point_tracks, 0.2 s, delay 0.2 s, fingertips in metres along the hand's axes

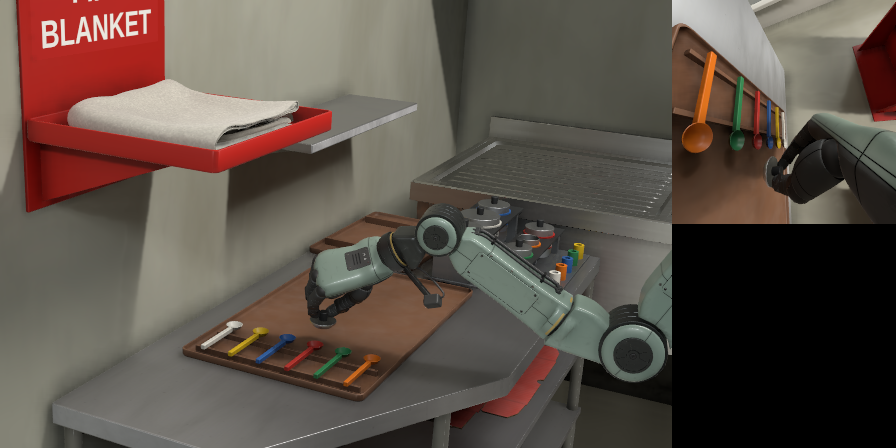R -20 145 1718, -31 54 78, -93 -3 -35, 1, tips 19 42 149, 21 70 150, 8 53 80, -13 50 71. Base. Camera 716, 5 -95 -30
0: (346.2, 273.3, 1.624)
1: (329.0, 308.9, 1.722)
2: (317.5, 308.8, 1.714)
3 thumb: (0.019, 0.042, 0.149)
4 index: (0.021, 0.070, 0.150)
5 middle: (0.008, 0.053, 0.080)
6 ring: (-0.013, 0.050, 0.071)
base: (0.000, 0.000, 0.000)

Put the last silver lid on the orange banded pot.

0: (346.6, 272.2, 1.624)
1: (329.3, 307.9, 1.722)
2: (318.2, 307.8, 1.715)
3 thumb: (0.021, 0.047, 0.148)
4 index: (0.022, 0.066, 0.149)
5 middle: (0.008, 0.054, 0.079)
6 ring: (-0.013, 0.051, 0.070)
